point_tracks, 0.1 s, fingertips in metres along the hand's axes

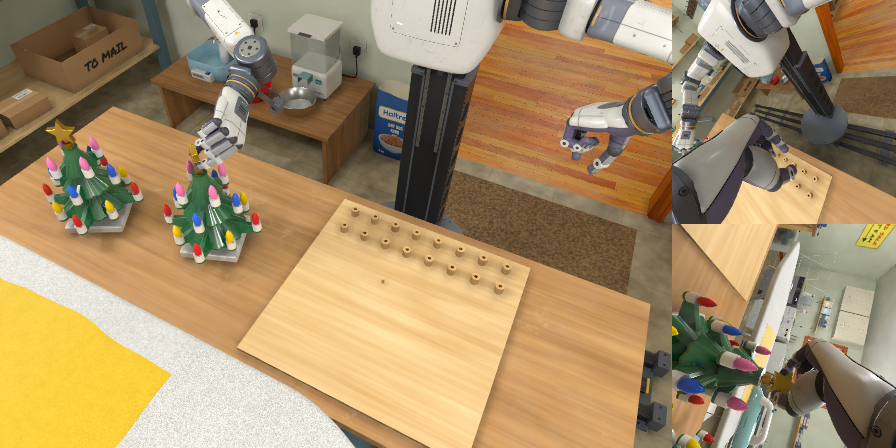R -257 -124 928, -79 61 11, 43 67 -61, 13, tips 15 27 124, 15 64 126, 7 45 63, -10 43 57, -22 41 51. L 415 -107 821, 0 67 74, 42 67 -61, 10, tips 15 -29 124, 15 -65 125, 6 -43 74, -10 -40 66, -22 -39 60. Base. Camera 843, 0 -67 -74
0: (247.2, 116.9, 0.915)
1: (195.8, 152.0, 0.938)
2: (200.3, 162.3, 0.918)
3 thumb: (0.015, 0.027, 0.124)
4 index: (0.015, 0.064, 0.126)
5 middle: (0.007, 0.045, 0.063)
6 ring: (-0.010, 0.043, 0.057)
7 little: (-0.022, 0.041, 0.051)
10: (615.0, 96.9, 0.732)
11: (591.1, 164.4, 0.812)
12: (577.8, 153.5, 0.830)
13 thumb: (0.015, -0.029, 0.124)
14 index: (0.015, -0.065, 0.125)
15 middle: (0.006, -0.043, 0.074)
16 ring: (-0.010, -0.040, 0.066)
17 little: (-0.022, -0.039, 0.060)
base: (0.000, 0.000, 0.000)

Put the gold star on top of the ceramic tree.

0: (249.6, 123.5, 0.902)
1: (197.4, 154.3, 0.933)
2: (198.2, 161.0, 0.920)
3 thumb: (0.015, 0.035, 0.122)
4 index: (0.017, 0.055, 0.123)
6 ring: (-0.010, 0.043, 0.056)
7 little: (-0.021, 0.041, 0.052)
10: (614.9, 97.2, 0.732)
11: (591.0, 164.6, 0.812)
12: (577.7, 153.7, 0.830)
14 index: (0.015, -0.064, 0.125)
17 little: (-0.021, -0.039, 0.059)
